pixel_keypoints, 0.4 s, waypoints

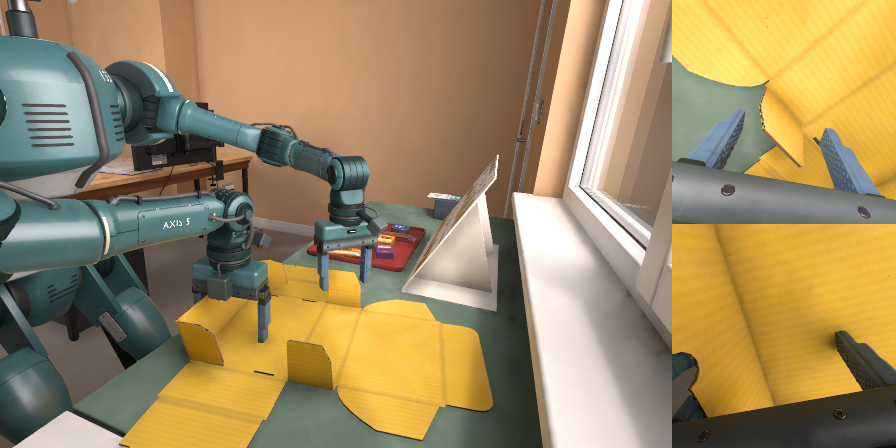R -175 176 635, -5 95 31, 97 12 -20, 98. L 16 109 733, -2 96 30, -91 10 -40, 76. Base. Camera 380, 3 -95 -30

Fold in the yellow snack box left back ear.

R397572505363654505429677509 L510498503484586522532584484 B500500500
